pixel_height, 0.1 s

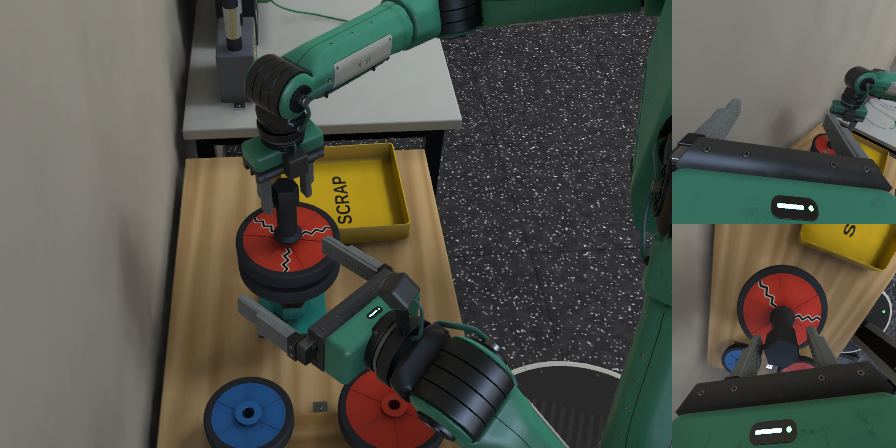R -73 842 852, 1 100 1, 84 -1 54, 58. L -41 614 504, -74 7 67, 67 10 74, 110. Camera 1125, 0 73 69, 100 0 0

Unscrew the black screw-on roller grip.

R285197280500500500500 L292277511500500500500
